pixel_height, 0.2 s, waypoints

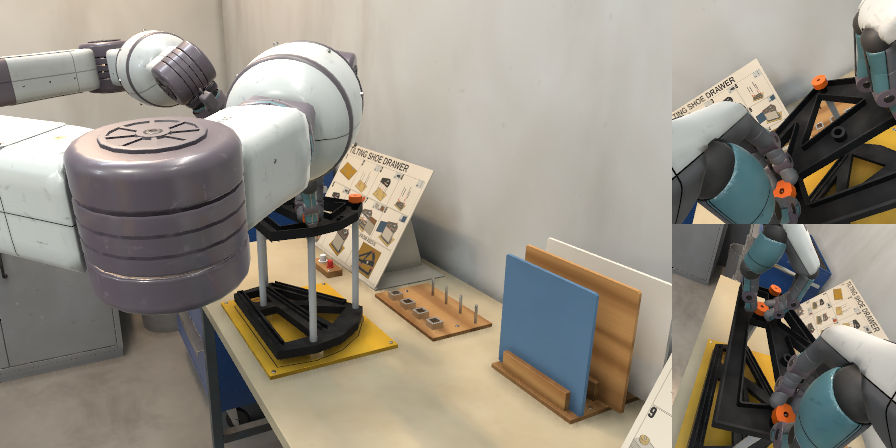R -47 272 938, -1 100 -1, -5 1 100, 13, tips 20 42 152, 34 75 154, 8 76 153. L -155 271 1089, -1 100 1, -83 0 -56, 13, tips 23 -42 152, 34 -75 154, 8 -76 153. Base. Camera 547, 0 30 96, 100 1 0

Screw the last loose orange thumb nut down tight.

R309211276501541499487t505529489i497485495m500485494 L256190276499542499487t501472489i497515495m500514494 B500500500
